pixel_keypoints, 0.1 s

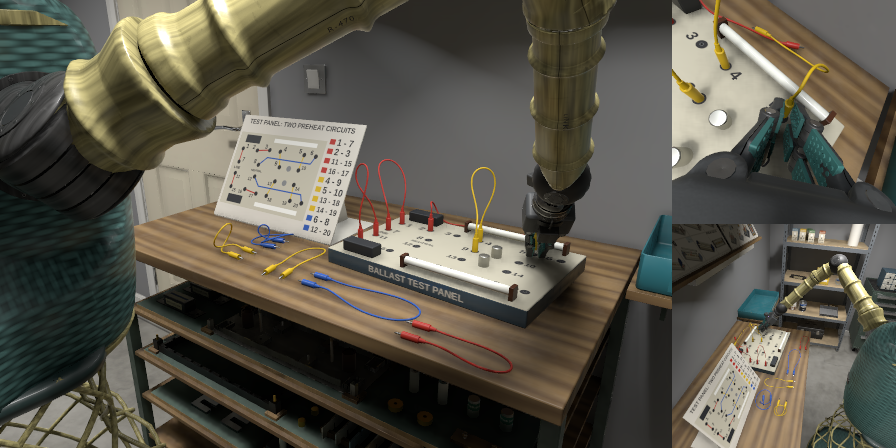R 400 37 1017, 17 48 86, 97 6 -22, 11. Base. Camera 441, -2 -95 -33

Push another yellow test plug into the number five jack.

R708471508693526497703527500 B500500500
